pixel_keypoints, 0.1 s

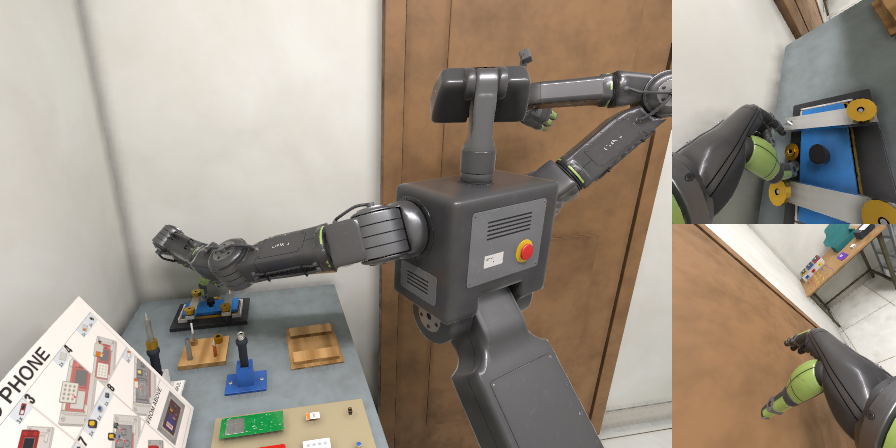R 518 -314 1085, 10 -18 98, 98 21 -6, 96, tips 15 -12 123, 21 106 124, 4 106 125, -13 107 122, -28 104 102. L -337 207 1144, 2 94 33, -79 21 -57, 30, tips 15 -16 124, 15 -78 125, 6 -44 75, -10 -40 66, -22 -39 59. Base. Camera 578, -2 -95 -32

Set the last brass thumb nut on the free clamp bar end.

R705320500666322500708334500 L378550500375611503390604498t500495500i500505500m500500500r500500500l500500501 B500500500
